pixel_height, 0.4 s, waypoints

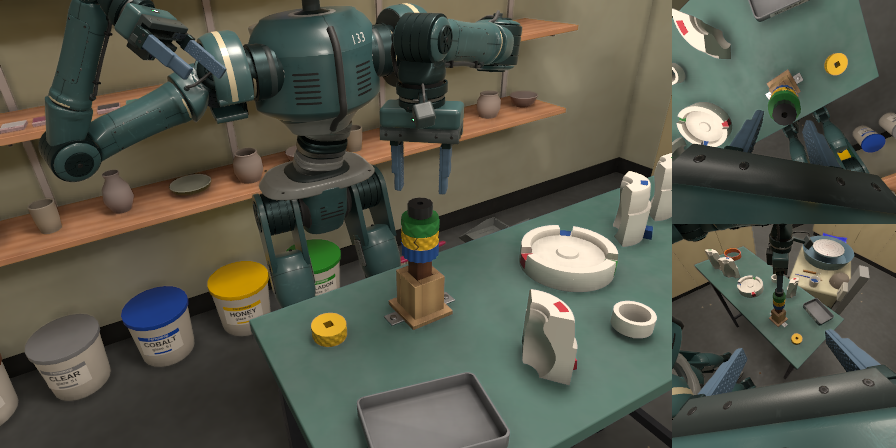R -224 163 795, 72 63 -29, -18 -24 -95, 110. L 101 334 688, -1 100 0, -94 -1 34, 56. Base. Camera 580, -4 50 87, 100 8 0

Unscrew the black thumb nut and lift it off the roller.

R200068417 L420206203500500500500 B500500500
